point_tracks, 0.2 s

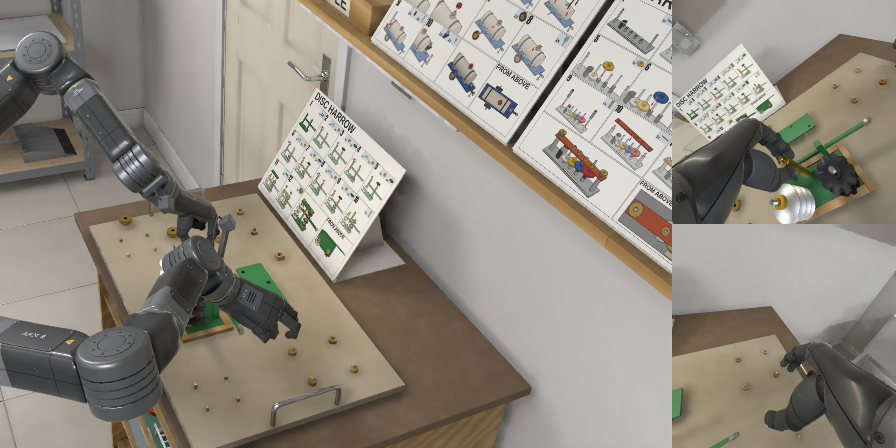R -121 178 1490, 5 52 85, 95 24 -20, 69, tips 15 5 124, 24 89 126, 6 89 125, -10 40 66, -21 39 60. L -272 50 1640, -6 85 53, -88 20 -43, 7, tips 15 -35 124, 24 -57 126, 6 -57 125, -10 -43 56, -22 -42 51. Base. Camera 1157, 9 -82 -56
0: (259.4, 291.6, 1.388)
1: (244.7, 315.5, 1.499)
2: (290.8, 328.5, 1.481)
3: (0.015, 0.005, 0.124)
4: (0.024, 0.089, 0.126)
5: (0.006, 0.089, 0.125)
6: (-0.010, 0.040, 0.066)
7: (-0.021, 0.039, 0.060)
10: (195.7, 195.7, 1.577)
11: (190.9, 249.6, 1.634)
12: (203.7, 246.7, 1.646)
13: (0.015, -0.035, 0.124)
14: (0.024, -0.057, 0.126)
15: (0.006, -0.057, 0.125)
16: (-0.010, -0.043, 0.056)
17: (-0.022, -0.042, 0.051)
base: (0.000, 0.000, 0.000)

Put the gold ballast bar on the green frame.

0: (259.5, 291.6, 1.388)
1: (244.7, 315.5, 1.499)
2: (290.9, 328.5, 1.481)
5: (0.006, 0.088, 0.125)
10: (198.1, 196.9, 1.578)
11: (194.8, 250.3, 1.637)
12: (204.4, 248.1, 1.646)
13: (0.018, -0.053, 0.119)
14: (0.021, -0.045, 0.122)
15: (0.006, -0.050, 0.121)
16: (-0.011, -0.043, 0.056)
17: (-0.021, -0.041, 0.051)
